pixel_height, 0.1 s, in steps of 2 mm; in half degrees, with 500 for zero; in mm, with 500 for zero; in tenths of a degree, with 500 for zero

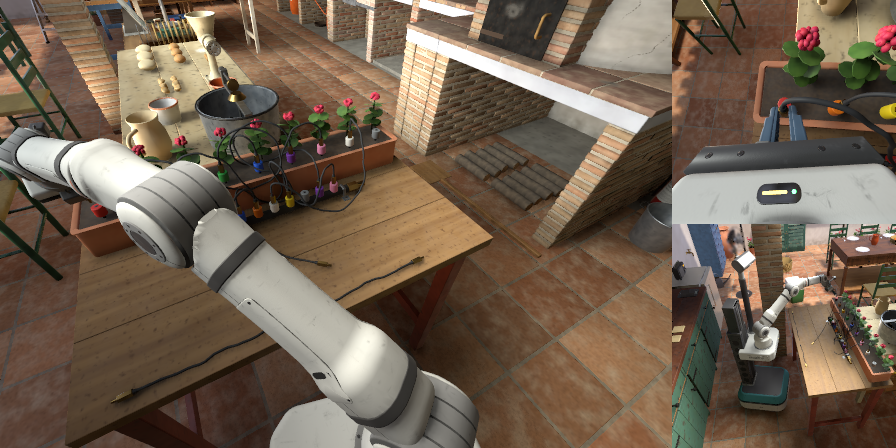R -583 447 541, -38 78 50, 81 2 59, 13. Base. Camera 1446, 0 71 70, 100 0 0

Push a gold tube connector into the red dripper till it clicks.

R086193491502499500487 B500500500
